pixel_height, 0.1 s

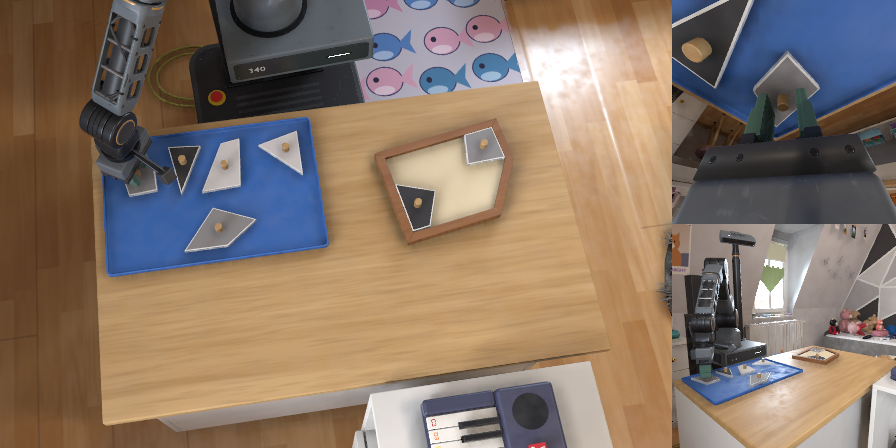R -373 1383 653, 0 100 1, -38 1 -92, 29. Camera 1420, 0 93 37, 100 -1 0

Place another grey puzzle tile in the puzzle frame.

R134171029500500500471
